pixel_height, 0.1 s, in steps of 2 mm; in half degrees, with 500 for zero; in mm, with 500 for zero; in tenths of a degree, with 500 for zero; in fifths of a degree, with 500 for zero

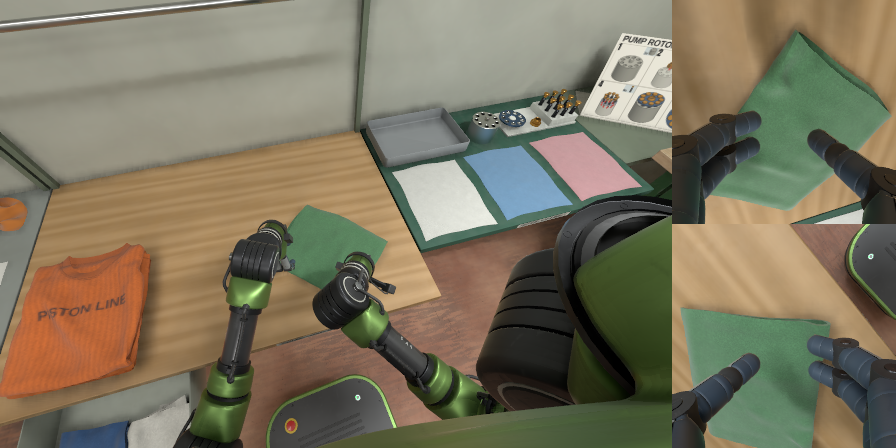R 58 693 294, 11 96 25, -36 27 -89, 37, tips 0 -28 146, 12 26 147, -12 27 147. L -127 694 376, 12 96 26, -8 -25 97, 37, tips 0 28 146, 12 -26 147, -12 -26 147. Base. Head -20 56. Camera 1602, 0 83 56, 100 0 0

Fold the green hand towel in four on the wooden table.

R358281455500500500501t500500500i500500500m500500500 L286251454500500500501i500500500m500500500 B490449533 E500500
